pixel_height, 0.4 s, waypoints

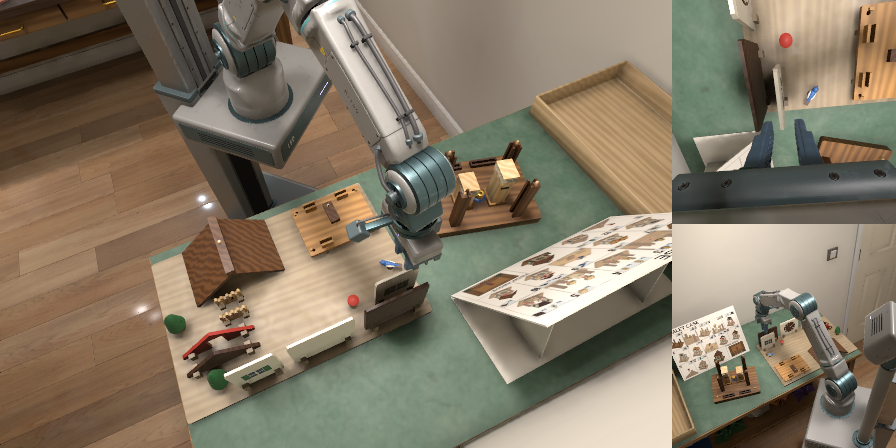R 83 656 303, 1 100 0, -39 1 92, 23. Base. Camera 841, -5 87 49, 100 6 0

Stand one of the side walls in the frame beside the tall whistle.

R398268156500499500500 B500500500
